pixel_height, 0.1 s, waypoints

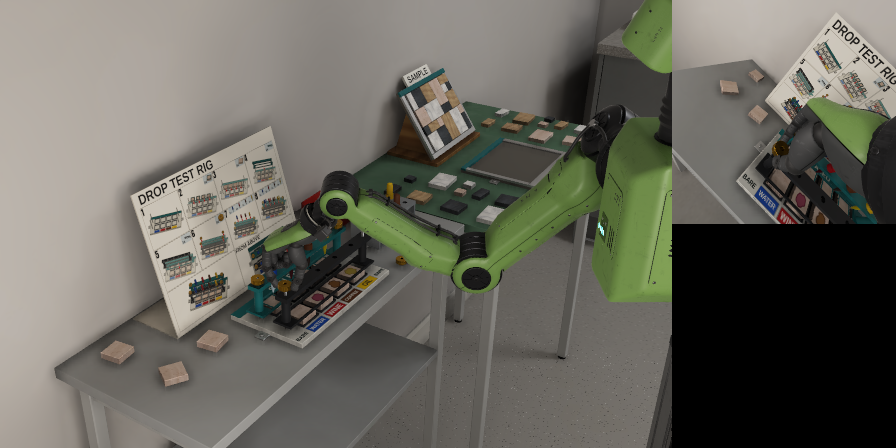R -100 854 1360, 0 100 0, -95 0 31, 11, tips 15 28 124, 16 64 125, 6 44 63, -10 42 56. Base. Camera 972, 0 47 88, 100 0 0

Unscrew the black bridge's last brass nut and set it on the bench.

R283308083500487500489t501510497i501489497m500500500r500500501 B500500500
